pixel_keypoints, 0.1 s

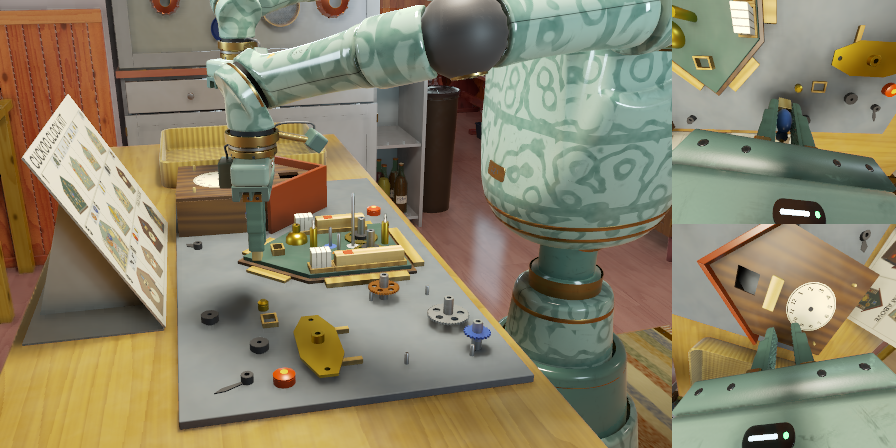R -172 -181 1291, 0 93 36, -69 27 -68, 21. L -108 20 966, 1 93 37, 2 37 -93, 18. Base. Camera 475, -1 -93 -36

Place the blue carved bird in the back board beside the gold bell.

R402252500 L426372552430496559429490541 B500500500
